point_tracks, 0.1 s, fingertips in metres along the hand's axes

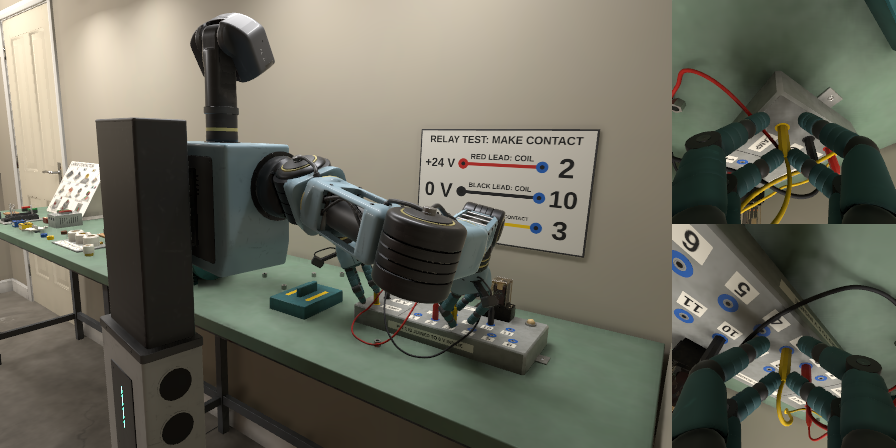R 246 179 895, -1 81 58, -98 12 -18, 24, tips 19 -20 131, 19 20 131, -19 9 127, -19 -10 128. L 74 153 1020, 39 88 27, -3 -28 96, 25, tips 19 20 131, 19 -21 131, -19 -7 126, -19 10 127. Base. Camera 413, 2 -98 -19
0: (468.6, 267.4, 0.825)
1: (467.5, 310.7, 0.899)
2: (447.2, 314.1, 0.891)
3 thumb: (0.019, -0.020, 0.131)
4 index: (0.019, 0.020, 0.131)
5 middle: (-0.019, 0.009, 0.127)
6 ring: (-0.019, -0.010, 0.128)
10: (347.6, 244.4, 0.988)
11: (366.5, 286.0, 1.041)
12: (368.5, 294.2, 0.999)
13 thumb: (0.019, 0.020, 0.131)
14 index: (0.019, -0.021, 0.131)
15 middle: (-0.019, -0.007, 0.126)
16 ring: (-0.019, 0.010, 0.127)
base: (0.000, 0.000, 0.000)

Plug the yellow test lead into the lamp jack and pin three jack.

0: (468.9, 267.2, 0.826)
1: (467.9, 310.5, 0.900)
2: (447.3, 314.0, 0.892)
3 thumb: (0.019, -0.020, 0.132)
4 index: (0.019, 0.020, 0.132)
5 middle: (-0.019, -0.010, 0.116)
6 ring: (-0.019, 0.010, 0.116)
10: (347.9, 242.8, 0.988)
11: (365.9, 284.9, 1.042)
12: (367.8, 293.0, 1.000)
14 index: (0.019, -0.020, 0.131)
15 middle: (-0.019, 0.011, 0.116)
16 ring: (-0.019, -0.011, 0.116)
